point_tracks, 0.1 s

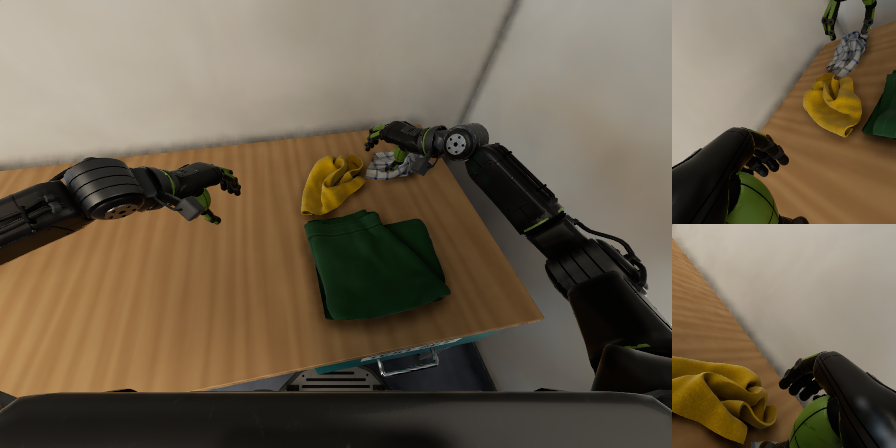R 113 -175 665, -30 28 91, -64 -77 2, 60, tips 15 10 124, 21 84 125, 4 85 125, -12 85 122, -26 84 111. L -238 -42 546, 5 45 89, -34 85 -40, 60, tips 15 -10 125, 21 -84 126, 4 -85 125, -12 -85 122, -27 -87 109. Base. Head 0 54. Camera 1388, 0 -58 -81
0: (403.2, 127.6, 0.556)
1: (388.2, 167.7, 0.664)
2: (368.4, 144.5, 0.666)
3: (0.015, 0.010, 0.124)
4: (0.021, 0.084, 0.125)
5: (0.004, 0.085, 0.125)
6: (-0.012, 0.085, 0.122)
7: (-0.026, 0.084, 0.111)
10: (193.3, 167.3, 0.439)
11: (214.1, 218.9, 0.530)
12: (233.5, 188.5, 0.562)
13: (0.015, -0.010, 0.125)
14: (0.021, -0.084, 0.126)
15: (0.004, -0.085, 0.125)
16: (-0.012, -0.085, 0.122)
17: (-0.027, -0.087, 0.109)
base: (0.000, 0.000, 0.000)
head: (-0.001, 0.948)

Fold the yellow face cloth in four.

0: (402.0, 129.0, 0.560)
1: (387.0, 168.3, 0.668)
2: (367.9, 145.9, 0.670)
3: (0.015, 0.013, 0.124)
7: (-0.027, 0.086, 0.110)
10: (193.3, 167.3, 0.439)
11: (214.2, 218.8, 0.530)
12: (233.4, 188.5, 0.562)
16: (-0.013, -0.085, 0.122)
17: (-0.028, -0.087, 0.109)
